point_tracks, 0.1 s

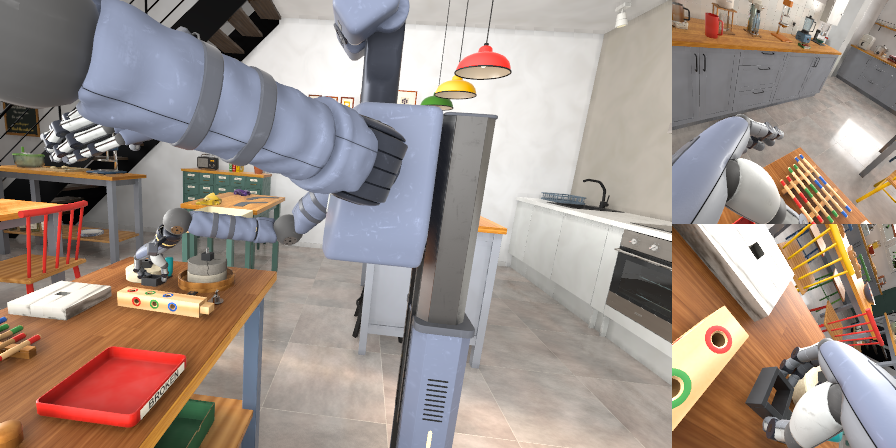R -542 158 1009, -4 86 51, -99 -9 8, 40, tips 16 20 124, 24 75 125, 6 75 125, -10 42 56, -22 42 51. L -364 -125 515, -76 45 47, 46 -14 88, 96, tips 15 12 123, 21 -106 124, 4 -106 125, -13 -107 122, -28 -104 102. Base. Camera 436, 8 -98 -19
0: (144.0, 242.5, 0.948)
1: (163.6, 276.8, 1.006)
2: (144.6, 274.8, 1.011)
3: (0.016, 0.020, 0.124)
4: (0.024, 0.075, 0.125)
5: (0.006, 0.075, 0.125)
6: (-0.010, 0.042, 0.056)
7: (-0.022, 0.042, 0.051)
10: (134.4, 91.7, 0.458)
11: (133.9, 143.7, 0.565)
12: (51.0, 137.9, 0.464)
13: (0.015, 0.012, 0.123)
14: (0.021, -0.106, 0.124)
15: (0.004, -0.106, 0.125)
16: (-0.013, -0.107, 0.122)
17: (-0.028, -0.104, 0.102)
base: (0.000, 0.000, 0.000)

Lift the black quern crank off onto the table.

0: (144.3, 248.9, 0.951)
1: (161.2, 282.5, 1.011)
2: (146.9, 280.9, 1.014)
3: (0.018, 0.050, 0.115)
4: (0.022, 0.059, 0.121)
5: (0.006, 0.060, 0.120)
6: (-0.011, 0.043, 0.056)
10: (134.8, 91.5, 0.458)
11: (134.2, 143.5, 0.565)
12: (51.3, 137.6, 0.464)
